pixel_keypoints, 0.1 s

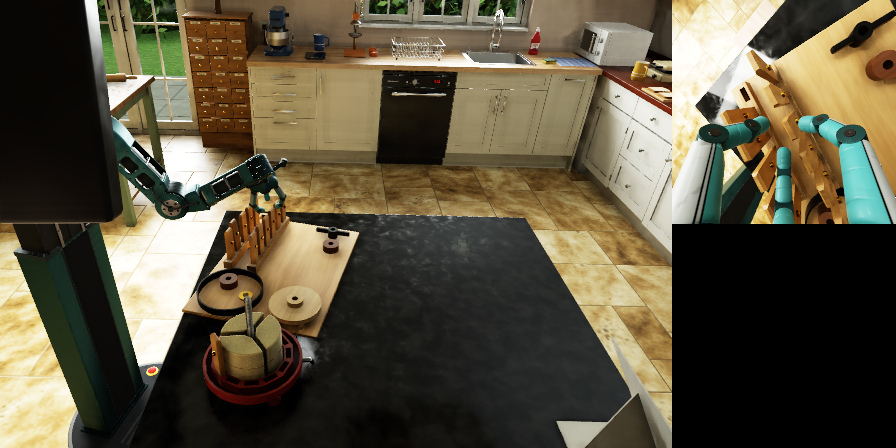R -221 -67 1604, 7 62 78, 27 74 -62, 41, tips 0 -28 152, 25 14 153, -25 14 153. Base. Camera 952, 2 -85 -53

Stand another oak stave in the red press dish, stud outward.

R426439507432469505434485509t500503500i495497500m504497500 B500500500
